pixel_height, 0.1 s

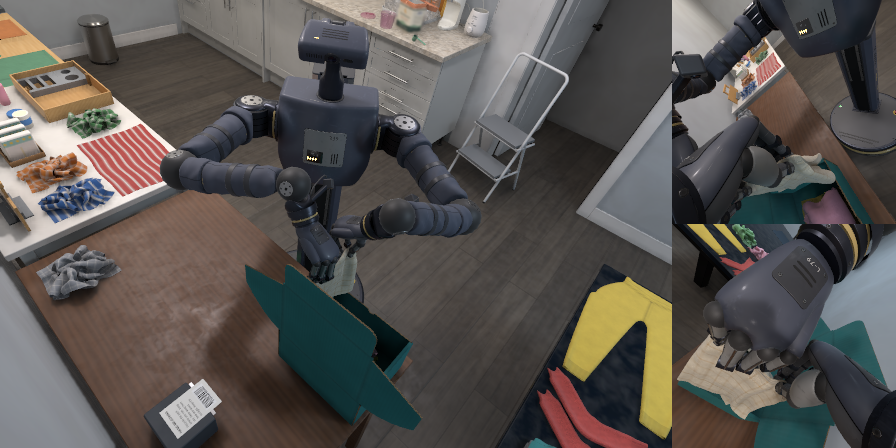R 41 740 567, -9 99 -11, 76 0 -65, 0, tips 14 42 123, 22 52 126, 3 53 125, -13 47 122, -27 49 109. L 108 741 647, -3 100 -3, 76 0 -65, 0, tips 13 -35 125, 22 -48 125, 2 -49 126, -13 -49 123, -28 -49 109. Base. Camera 1057, 8 71 70, 99 -11 0

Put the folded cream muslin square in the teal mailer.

R320283315499502500500t506537478i496475488m501490495r500501500l500500500 L350259314499502500500t507456477i496522487m504513493r500501499 B500500500
